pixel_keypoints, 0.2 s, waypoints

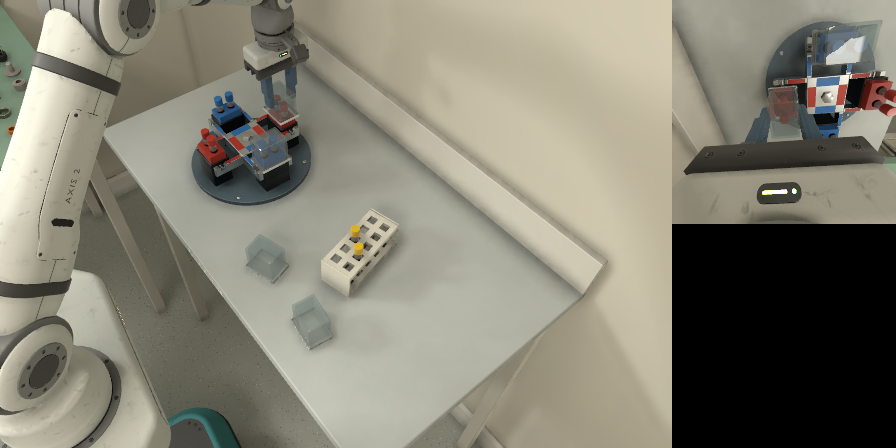R -108 -248 1071, 0 62 78, -79 48 -38, 39. Base. Camera 818, 1 -62 -79

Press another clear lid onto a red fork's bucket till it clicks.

R439230503454302501433318504 B500500500
